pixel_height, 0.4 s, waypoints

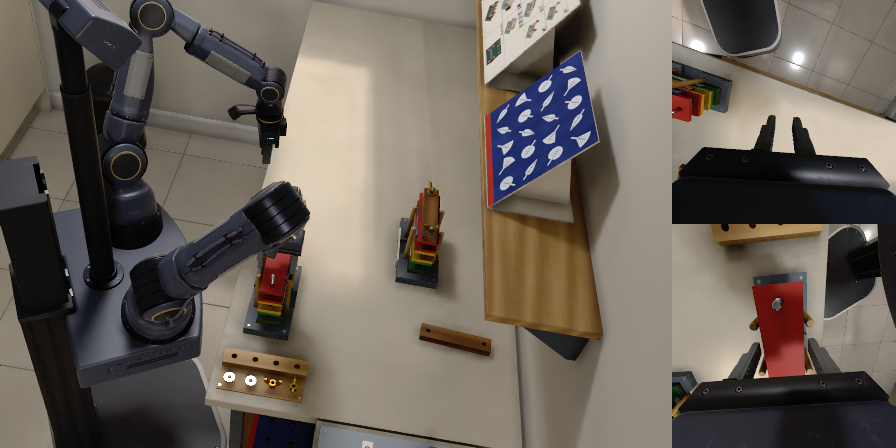R 33 1382 1156, 0 100 0, -99 0 11, 67. L -17 1293 1448, 0 100 0, -13 0 99, 24. Base. Camera 1535, 9 72 68, 99 -13 0

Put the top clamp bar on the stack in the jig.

R279259202500512500489 L265154241
